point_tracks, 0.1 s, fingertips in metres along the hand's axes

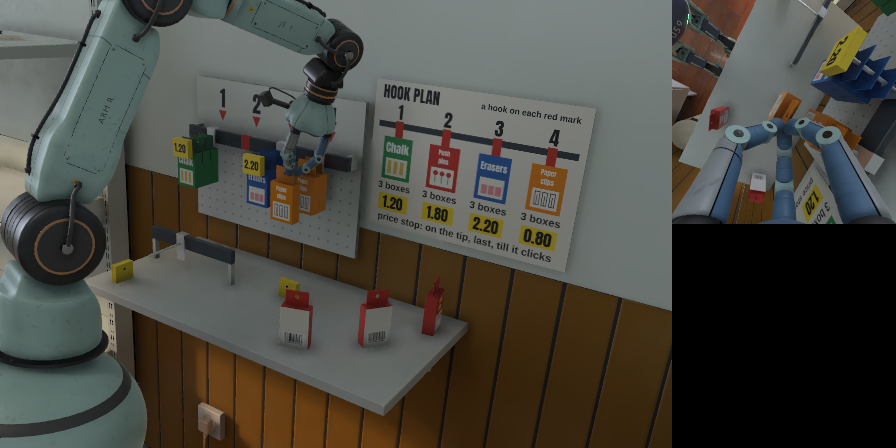R -82 -108 1282, -33 82 47, 53 -25 81, 0, tips 0 -9 147, 6 4 146, -6 4 146. Base. Camera 626, 6 -94 -34
0: (312.1, 111.3, 1.226)
1: (289.3, 168.1, 1.274)
2: (295.3, 166.2, 1.290)
3 thumb: (0.000, -0.009, 0.147)
4 index: (0.006, 0.004, 0.146)
5 middle: (-0.006, 0.004, 0.146)
base: (0.000, 0.000, 0.000)

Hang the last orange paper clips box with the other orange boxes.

0: (314.2, 109.8, 1.232)
1: (291.4, 166.1, 1.281)
2: (297.4, 164.2, 1.297)
3 thumb: (0.000, 0.002, 0.141)
4 index: (-0.006, -0.004, 0.138)
5 middle: (0.008, -0.004, 0.137)
